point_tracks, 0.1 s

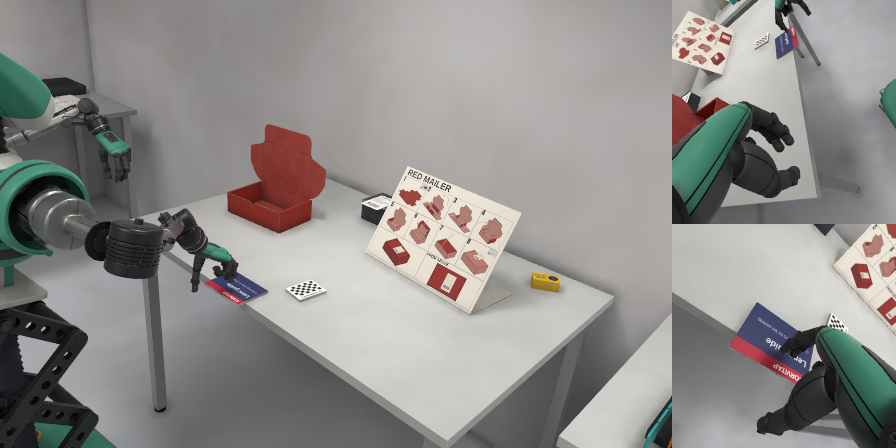R -323 151 1551, -9 92 39, 72 -21 66, 86, tips 15 -4 124, 23 96 126, 6 98 125, -10 40 66, -21 39 60. L -688 -147 1842, -7 91 41, -88 -25 41, 26, tips 15 -26 124, 24 -67 125, 6 -67 126, -10 -40 66, -21 -39 60. Base. Camera 858, 6 -91 -42
0: (212.0, 239.3, 1.504)
1: (193.6, 286.5, 1.515)
2: (228.5, 275.3, 1.586)
3: (0.015, -0.004, 0.124)
4: (0.023, 0.096, 0.126)
5: (0.006, 0.098, 0.125)
6: (-0.010, 0.040, 0.066)
7: (-0.021, 0.039, 0.060)
10: (110.2, 138.1, 1.793)
11: (108.0, 173.9, 1.851)
12: (118.7, 177.2, 1.833)
13: (0.015, -0.026, 0.124)
14: (0.024, -0.067, 0.125)
15: (0.006, -0.067, 0.126)
16: (-0.010, -0.040, 0.066)
17: (-0.021, -0.039, 0.060)
base: (0.000, 0.000, 0.000)

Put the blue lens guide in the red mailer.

0: (209.8, 244.1, 1.501)
1: (201.7, 289.9, 1.535)
2: (229.4, 275.9, 1.587)
3: (0.015, 0.008, 0.124)
4: (0.023, 0.087, 0.125)
5: (0.006, 0.086, 0.125)
10: (110.1, 138.1, 1.793)
11: (108.0, 174.0, 1.851)
12: (118.6, 177.2, 1.832)
14: (0.024, -0.066, 0.125)
15: (0.006, -0.066, 0.125)
16: (-0.010, -0.040, 0.067)
17: (-0.021, -0.039, 0.059)
